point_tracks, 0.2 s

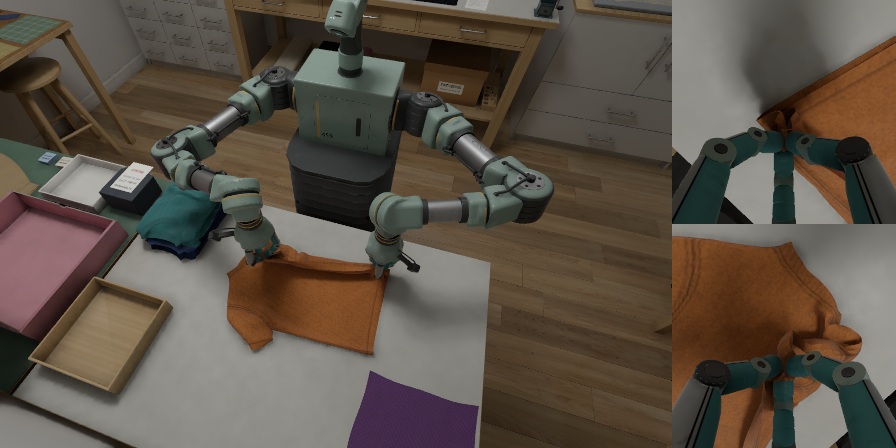R -193 80 907, 1 58 81, 30 -78 55, 3, tips 0 -10 143, 8 5 143, -8 4 143. L 119 116 931, 0 59 81, -29 77 -56, 2, tips 0 9 143, 7 -4 143, -7 -5 143. Base. Camera 863, 0 -59 -81
0: (251.9, 227.4, 0.810)
1: (259.3, 257.2, 0.901)
2: (262.9, 250.0, 0.914)
3: (0.000, -0.010, 0.143)
4: (0.008, 0.005, 0.143)
5: (-0.008, 0.004, 0.143)
10: (384.6, 241.9, 0.834)
11: (378.5, 269.6, 0.925)
12: (380.3, 262.8, 0.937)
13: (0.000, 0.009, 0.143)
14: (0.007, -0.004, 0.143)
15: (-0.007, -0.005, 0.143)
base: (0.000, 0.000, 0.000)

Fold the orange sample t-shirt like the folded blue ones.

0: (250.9, 234.3, 0.816)
1: (256.9, 266.2, 0.902)
2: (263.2, 253.5, 0.924)
3: (0.000, 0.011, 0.130)
4: (-0.019, -0.011, 0.120)
5: (0.019, -0.011, 0.120)
10: (384.3, 243.2, 0.833)
11: (377.3, 274.3, 0.918)
12: (380.9, 260.8, 0.942)
13: (0.000, -0.012, 0.129)
14: (-0.019, 0.011, 0.119)
15: (0.020, 0.011, 0.119)
